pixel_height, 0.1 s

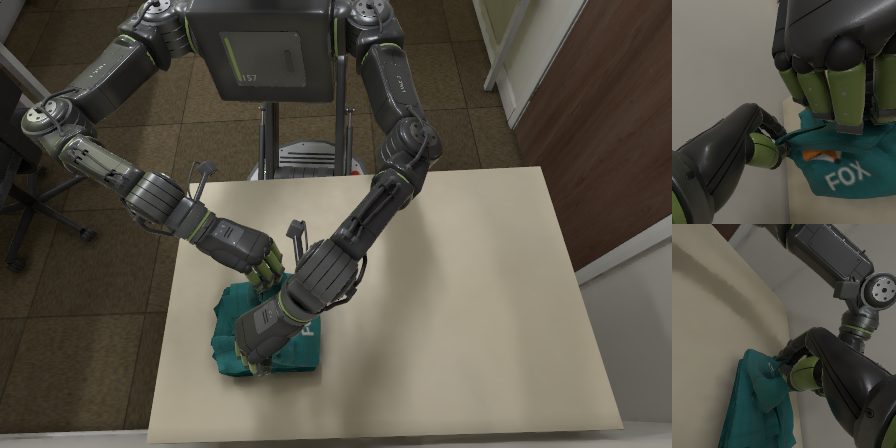R -150 640 216, 20 93 -31, 94 -27 -20, 0, tips 14 50 120, 23 57 125, 3 58 125, -12 52 122, -27 54 110. L -138 642 91, -1 97 -24, 95 8 30, 0, tips 14 -45 121, 18 -60 124, 4 -60 124, -13 -55 122, -28 -57 109. Base. Camera 780, -4 90 44, 100 4 0

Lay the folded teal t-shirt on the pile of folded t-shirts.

R260275127500500498500t507529481i496477489m502488494r500501500l500500500 L261346125500500498500t507466478i502522490m500511495r500500500l500500500 B500500500
